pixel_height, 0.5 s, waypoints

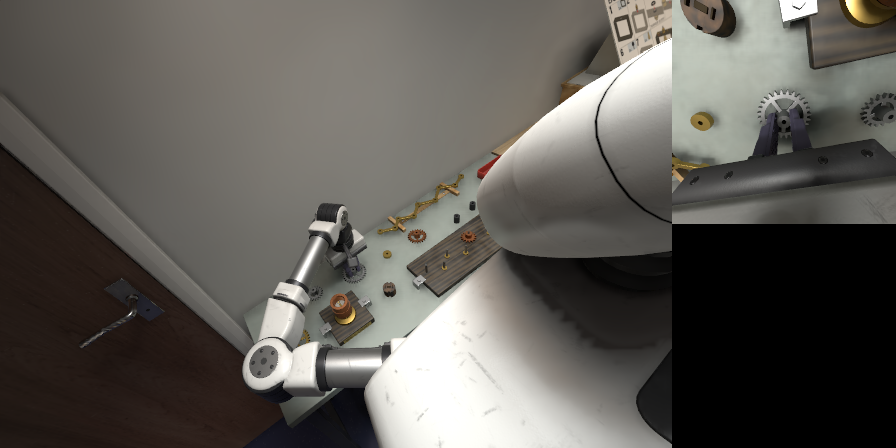R -140 726 550, 1 100 0, -84 1 -54, 17. Base. Camera 746, -18 68 71, 97 26 0

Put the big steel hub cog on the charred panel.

R349254088500499500483
